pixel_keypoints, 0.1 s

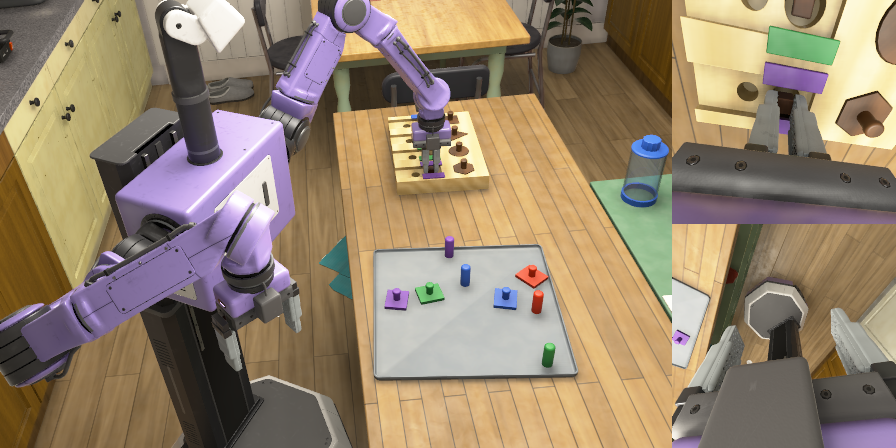R -104 167 999, 8 78 62, -77 44 -46, 94. L 247 -151 1807, 7 78 62, 100 -7 -4, 16. Base. Camera 1082, -8 -78 -62

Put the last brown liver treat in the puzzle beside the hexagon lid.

R414580500 L593358503599416503588417503 B500500500
